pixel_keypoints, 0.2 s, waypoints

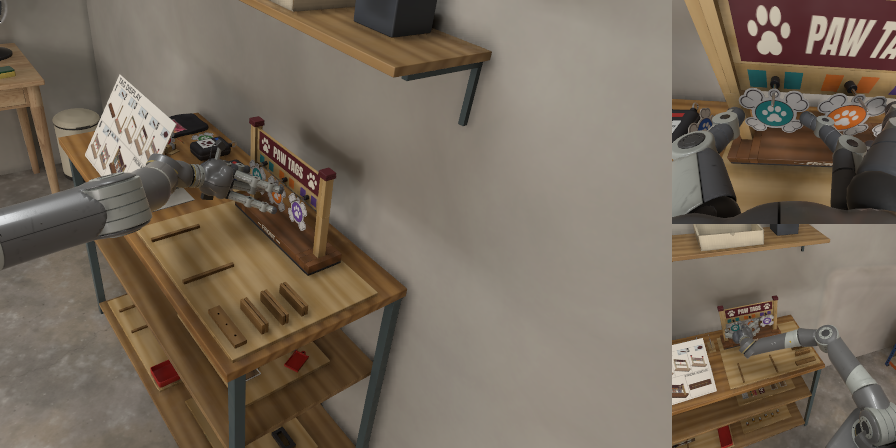R -226 -124 1522, 72 -1 69, 61 49 -62, 76, tips 0 -67 176, 30 126 155, 0 32 178, -30 124 158. Base. Camera 937, 10 -82 -57

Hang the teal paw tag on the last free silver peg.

R375431491403421493422447489t500500500i500500501m500500500r500502498 B500500500
